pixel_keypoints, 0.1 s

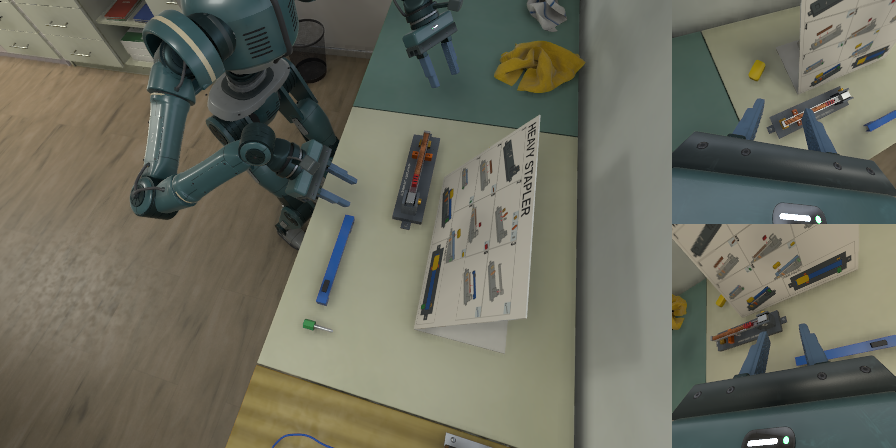R 23 -69 769, 80 37 48, -30 93 -22, 42. L 253 -346 856, 46 78 42, -78 58 -22, 54. Base. Camera 851, -11 -47 -88

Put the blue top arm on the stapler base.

R467413514515449512499484513 L589197502596286502618263502 B500500500
